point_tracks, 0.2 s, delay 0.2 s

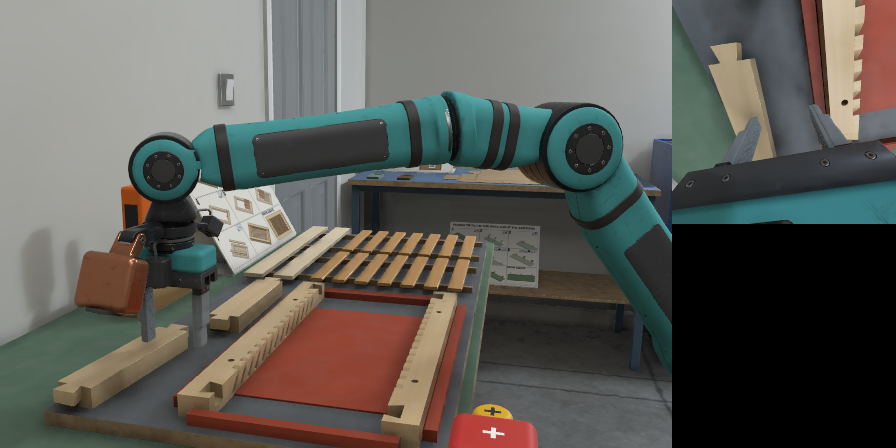R -215 147 863, 0 98 20, 96 6 -26, 66. Camera 387, 0 -98 -20
0: (168.8, 245.4, 0.839)
1: (144.5, 330.0, 0.874)
2: (202.4, 336.6, 0.851)

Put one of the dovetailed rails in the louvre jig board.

0: (150.4, 245.2, 0.837)
1: (127.6, 329.4, 0.874)
2: (183.7, 336.9, 0.848)
